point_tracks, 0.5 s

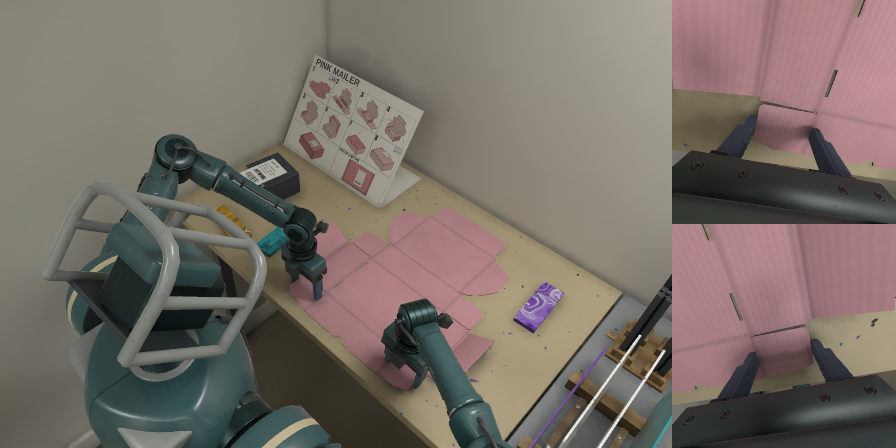R 146 317 1185, -4 67 74, 69 56 -47, 72. L -73 152 1343, 3 72 69, 70 48 -53, 73. Base. Camera 1089, 1 -70 -71
0: (409.8, 340.1, 1.096)
1: (386.7, 354.1, 1.207)
2: (418.3, 383.1, 1.163)
10: (301.9, 251.6, 1.260)
11: (318.1, 295.1, 1.319)
12: (292.9, 274.8, 1.368)
base: (0.000, 0.000, 0.000)

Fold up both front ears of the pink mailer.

0: (403.0, 320.5, 1.075)
1: (379.6, 336.0, 1.185)
2: (410.6, 364.2, 1.145)
10: (307.8, 244.0, 1.215)
11: (324.8, 289.1, 1.274)
12: (299.2, 269.3, 1.322)
